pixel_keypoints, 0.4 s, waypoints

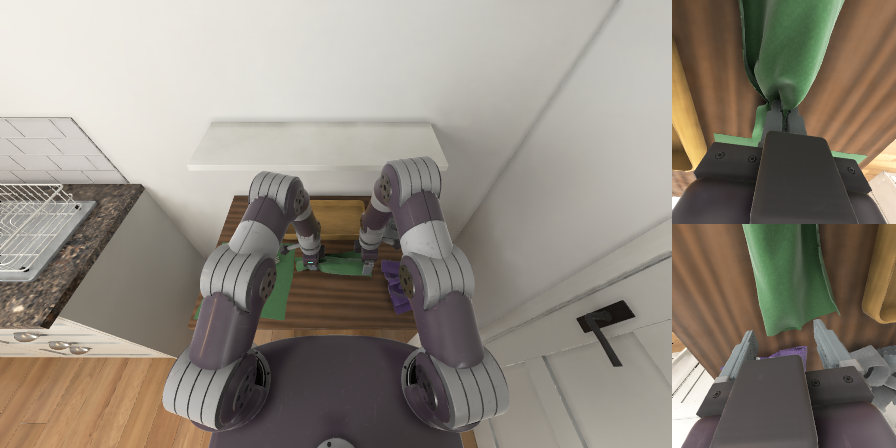R 106 131 877, 0 61 79, -1 -79 61, 80. L -84 153 911, 0 62 79, 0 79 -62, 11. Base. Head 0 52. Camera 836, 0 -61 -79

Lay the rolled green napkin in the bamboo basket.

R532539545530580546528548536 L474534501476563504477556497
